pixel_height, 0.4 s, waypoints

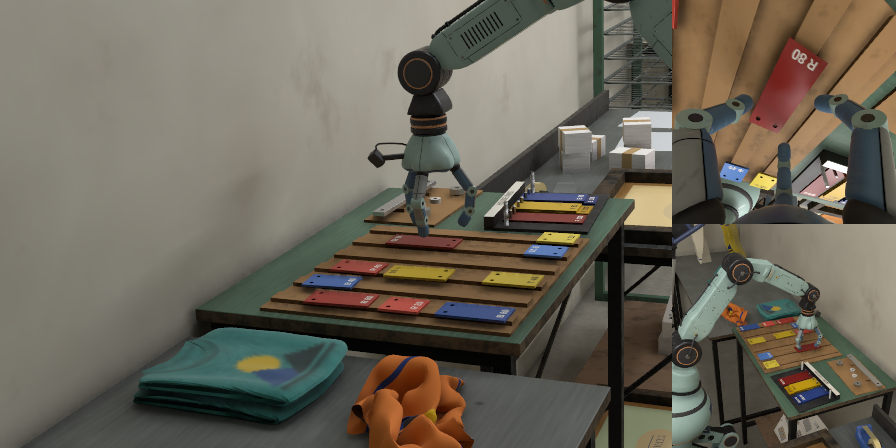R 129 510 1793, 1 100 -1, 44 0 90, 78, tips 0 -47 146, 40 23 147, -40 23 146. Base. Camera 559, -2 27 96, 100 7 0

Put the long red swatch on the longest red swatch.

R434236021501499501501t500500500i500501500m500501500 B500500500
